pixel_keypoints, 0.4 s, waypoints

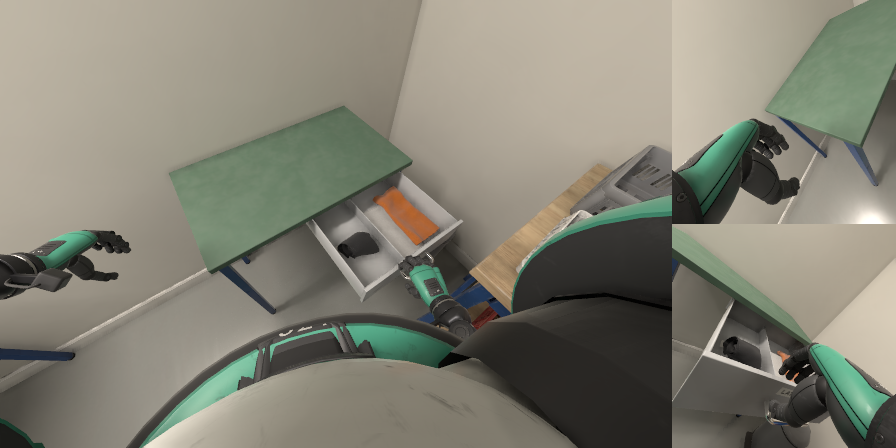R 200 151 643, -11 12 99, -23 -97 9, 40, tips 15 19 124, 21 74 126, 4 74 125, -12 74 122, -27 77 109. L -484 84 495, -1 46 89, 7 89 -46, 44, tips 15 -17 124, 21 -76 125, 4 -77 125, -12 -77 122, -28 -79 109. Base. Head -14 56. Camera 1415, 1 -54 -84

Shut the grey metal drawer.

R581599567564591562562570550t500505500i500490500m500492500r500492500l500493500 L223523500275578497287533503t500500500i500499500m500500500r500500500l500500500 B500500500 E501500
